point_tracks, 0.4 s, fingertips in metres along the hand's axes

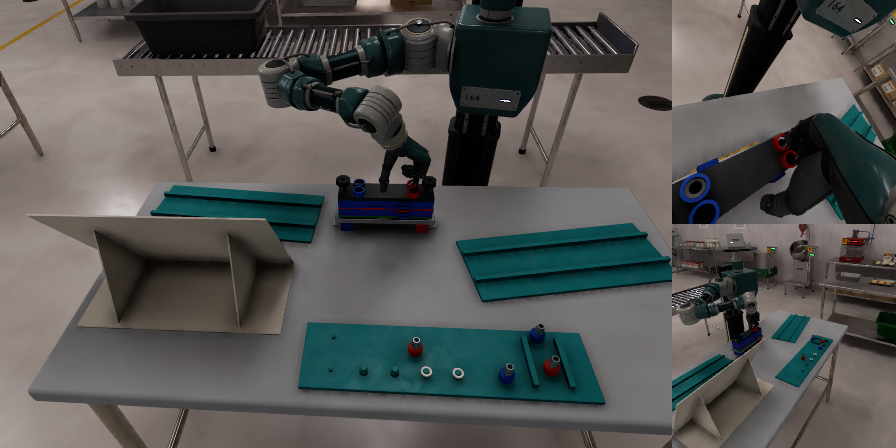R 146 -94 1035, -7 79 61, 86 -26 44, 51, tips 15 1 124, 15 92 125, 6 43 75, -10 41 66, -22 39 60. Base. Camera 751, -4 -75 -66
0: (408.7, 133.0, 0.962)
1: (387.0, 184.8, 1.020)
2: (412.0, 177.8, 1.051)
3 thumb: (0.015, 0.001, 0.124)
4 index: (0.015, 0.092, 0.125)
5 middle: (0.006, 0.043, 0.075)
6 ring: (-0.010, 0.041, 0.066)
7 little: (-0.022, 0.039, 0.060)
base: (0.000, 0.000, 0.000)

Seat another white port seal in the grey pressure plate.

0: (407.8, 135.8, 0.967)
1: (386.2, 187.3, 1.024)
2: (411.2, 180.2, 1.055)
3 thumb: (0.016, 0.002, 0.124)
6 ring: (-0.010, 0.041, 0.065)
7 little: (-0.021, 0.039, 0.059)
